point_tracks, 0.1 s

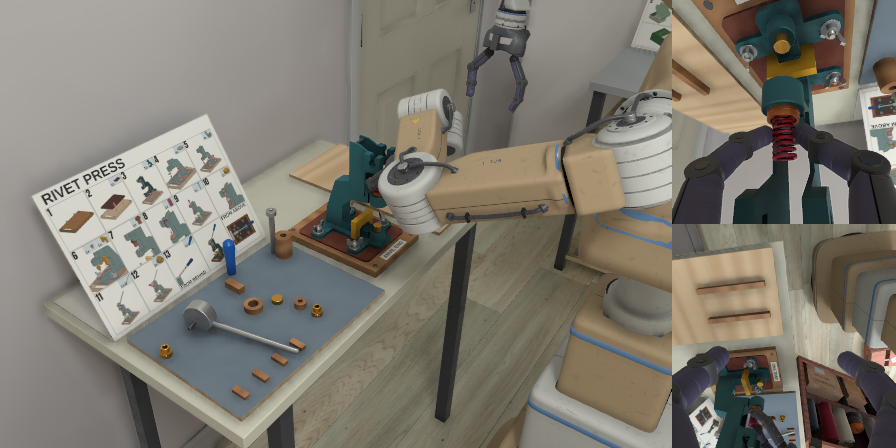R 328 -267 1406, -13 88 45, 69 40 -60, 89, tips 0 -53 146, 0 53 146. L 89 -83 1347, -41 31 86, -80 34 -50, 14, tips 0 16 146, 0 -15 146. Base. Camera 853, 0 -83 -56
0: (504.3, 39.1, 1.352)
1: (469.5, 89.2, 1.439)
2: (512.9, 104.2, 1.373)
3: (0.000, -0.053, 0.146)
4: (0.000, 0.053, 0.146)
10: (409.2, 158.8, 1.244)
11: (372.7, 184.8, 1.338)
12: (385.8, 179.5, 1.355)
13: (0.000, 0.016, 0.146)
14: (0.000, -0.015, 0.146)
base: (0.000, 0.000, 0.000)

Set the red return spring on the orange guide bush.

0: (504.3, 39.1, 1.352)
1: (469.5, 89.1, 1.439)
2: (513.0, 104.2, 1.373)
10: (409.2, 158.8, 1.244)
11: (375.6, 183.6, 1.342)
12: (383.2, 180.5, 1.352)
13: (0.000, 0.013, 0.145)
14: (0.000, -0.011, 0.145)
